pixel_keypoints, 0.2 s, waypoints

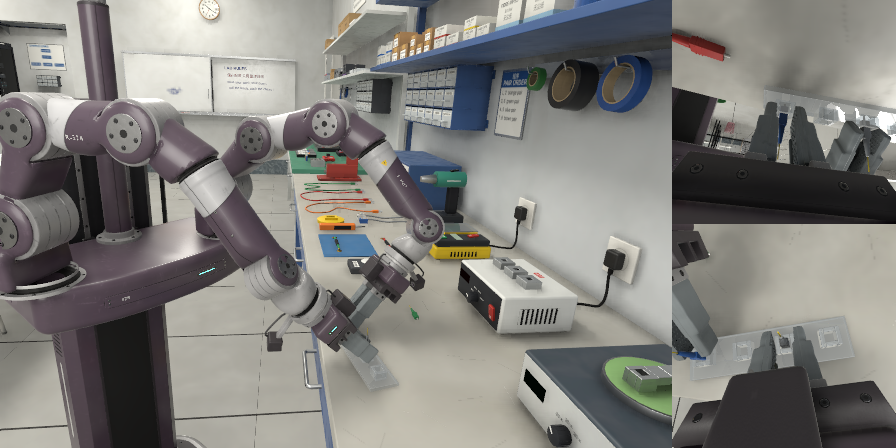R 49 213 720, 65 62 44, 34 28 -90, 22. L 32 180 815, -63 78 1, 35 29 -89, 18. Camera 440, 4 -96 -29

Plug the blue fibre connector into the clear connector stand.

R481630502523676498531693506 L557560500523639497515623504
